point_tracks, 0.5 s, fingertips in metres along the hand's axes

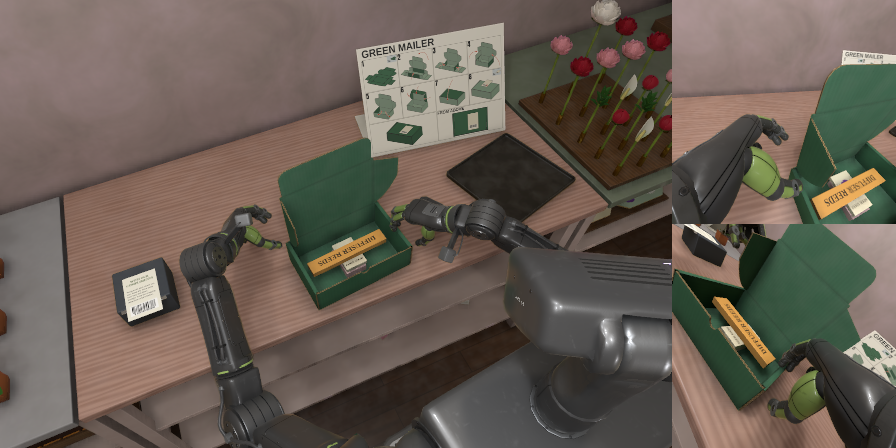R 170 23 1103, -17 43 89, -79 -60 14, 50, tips 15 14 124, 24 79 125, 6 80 125, -9 40 66, -21 39 60. L -145 15 1024, 64 18 75, 42 74 -53, 63, tips 15 -8 125, 24 -86 125, 7 -86 125, -10 -40 66, -22 -39 59. Base. Camera 1806, -6 -60 -80
0: (424.3, 209.7, 0.997)
1: (418.9, 241.5, 1.098)
2: (395.0, 223.5, 1.108)
3 thumb: (0.015, 0.014, 0.124)
4 index: (0.024, 0.079, 0.125)
5 middle: (0.006, 0.080, 0.125)
6 ring: (-0.009, 0.040, 0.066)
7 little: (-0.021, 0.039, 0.060)
10: (224.5, 219.8, 0.934)
11: (275.6, 244.1, 1.002)
12: (262.8, 215.9, 1.045)
13 thumb: (0.015, -0.008, 0.125)
14 index: (0.024, -0.086, 0.125)
15 middle: (0.007, -0.086, 0.125)
16 ring: (-0.010, -0.040, 0.066)
17 little: (-0.022, -0.039, 0.059)
base: (0.000, 0.000, 0.000)

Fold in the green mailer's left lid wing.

0: (426.7, 196.2, 0.988)
1: (422.5, 233.7, 1.084)
2: (395.9, 212.4, 1.100)
3 thumb: (0.015, 0.010, 0.124)
4 index: (0.024, 0.083, 0.125)
5 middle: (0.006, 0.086, 0.128)
6 ring: (-0.010, 0.040, 0.066)
10: (228.3, 237.5, 0.929)
11: (273.7, 265.8, 1.004)
12: (269.8, 229.4, 1.036)
13 thumb: (0.015, -0.007, 0.125)
14 index: (0.024, -0.087, 0.125)
15 middle: (0.007, -0.087, 0.125)
16 ring: (-0.010, -0.040, 0.065)
17 little: (-0.021, -0.039, 0.059)
